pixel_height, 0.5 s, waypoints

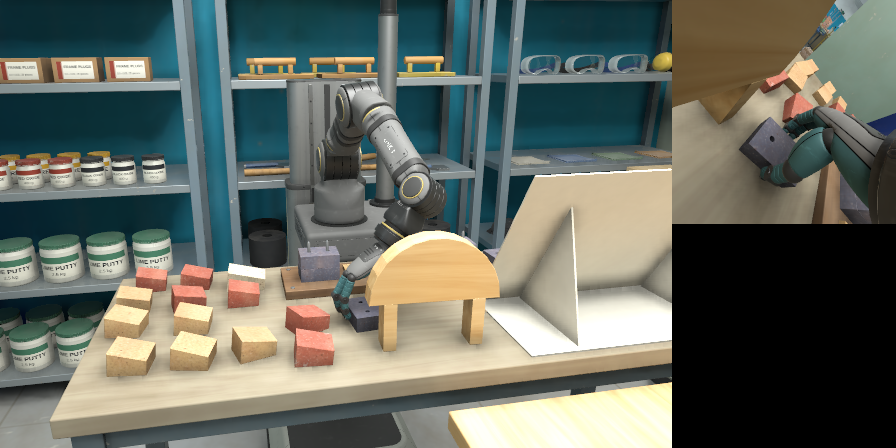R 43 402 799, 0 100 0, -96 0 -28, 48, tips 13 9 105, 18 69 105, 3 69 105. Base. Camera 423, 0 30 95, 100 1 0

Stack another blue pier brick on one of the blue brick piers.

R363299037500500500481t502530494i499480497m501487498 B500500499
